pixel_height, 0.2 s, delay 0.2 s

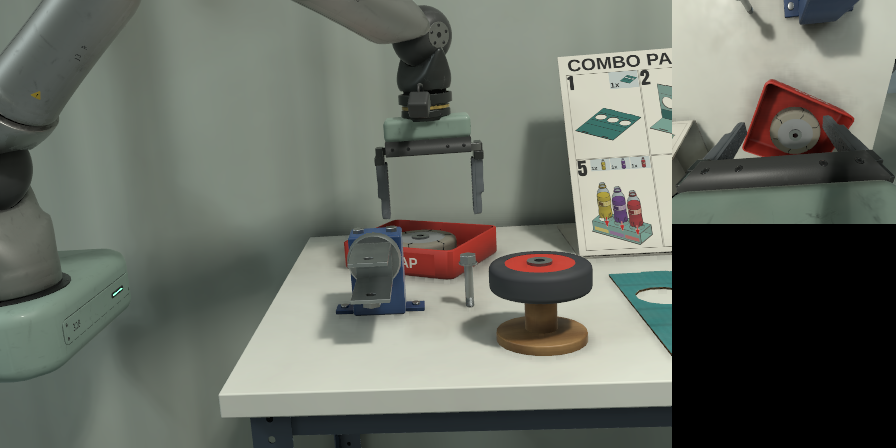R 111 217 1042, 0 100 0, -99 0 11, 110. Camera 304, -2 22 98, 100 8 0

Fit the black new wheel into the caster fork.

R460212095500500500500
